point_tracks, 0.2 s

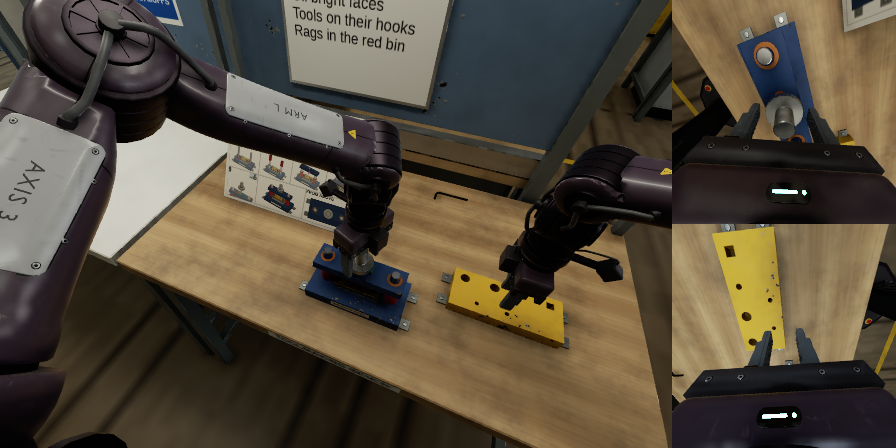R 323 132 596, 0 66 75, -40 69 -61, 33. L 51 73 646, 0 66 75, 73 -51 45, 67. Base. Camera 667, 0 -66 -75
0: (537.7, 256.0, 0.506)
1: (508.2, 281.9, 0.612)
2: (506.3, 305.3, 0.580)
10: (363.9, 219.2, 0.556)
11: (374.6, 247.0, 0.666)
12: (344.6, 271.2, 0.627)
base: (0.000, 0.000, 0.000)

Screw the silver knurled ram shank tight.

0: (537.4, 256.0, 0.506)
1: (508.1, 281.9, 0.612)
2: (506.2, 305.3, 0.580)
10: (362.0, 209.9, 0.541)
11: (373.2, 240.0, 0.651)
12: (342.5, 264.3, 0.612)
